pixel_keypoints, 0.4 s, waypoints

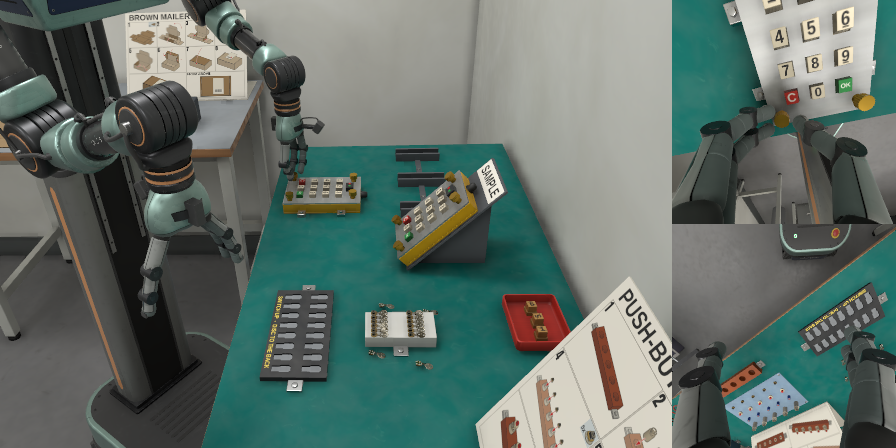R -198 73 790, 4 84 54, 61 -45 66, 126, tips 0 -75 146, 12 74 147, -12 74 147. L -102 -128 1371, 4 84 53, -32 52 -79, 19, tips 0 19 146, 12 -18 146, -12 -18 147. Base. Camera 679, -4 -84 -54

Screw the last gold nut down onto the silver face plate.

R340465500314620500395539500 L453350501460424503455416499t500499499i500500500m500500500 B500500500
